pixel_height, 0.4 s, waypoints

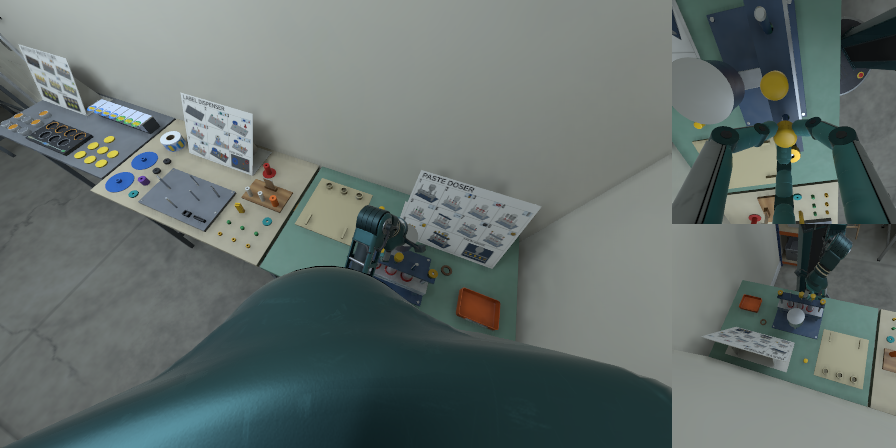R 150 675 286, 0 100 0, -90 0 -44, 21, tips 0 -17 151, 17 10 151, -17 10 152. Base. Camera 902, 0 87 49, 100 0 0

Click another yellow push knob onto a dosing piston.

R380250210500500500485t500522488i468485478m532486478 B500500500
